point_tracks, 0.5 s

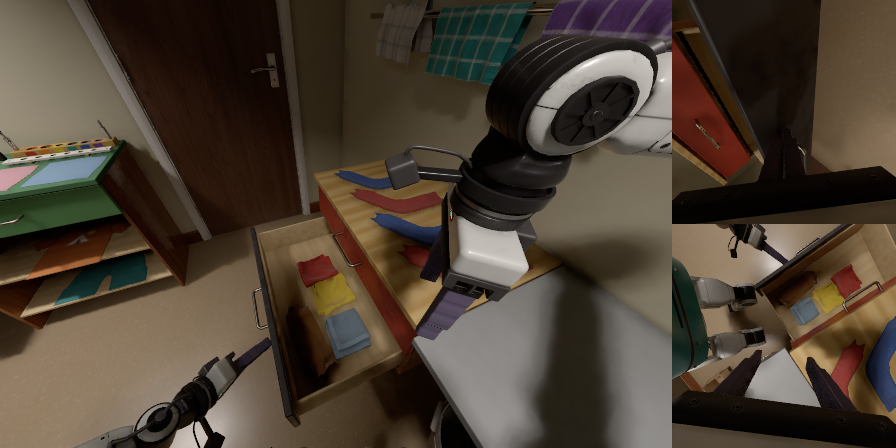R 133 108 321, -4 74 68, 33 -63 70, 81. L -194 331 613, 43 -8 90, -57 74 35, 4. Base. Head 0 42. Camera 1196, 0 -74 -67
0: (463.3, 241.1, 0.240)
1: (426.4, 332.3, 0.285)
2: (429.1, 270.6, 0.356)
10: (225.8, 374.2, 0.505)
11: (261.9, 346.4, 0.617)
12: (266.0, 341.5, 0.608)
base: (0.000, 0.000, 0.000)
head: (0.001, 0.733)

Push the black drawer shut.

0: (463.2, 240.9, 0.240)
1: (426.4, 332.2, 0.286)
2: (429.0, 270.5, 0.356)
10: (245.9, 365.5, 0.518)
11: (277.5, 340.1, 0.630)
12: (282.2, 334.6, 0.621)
head: (0.004, 0.734)
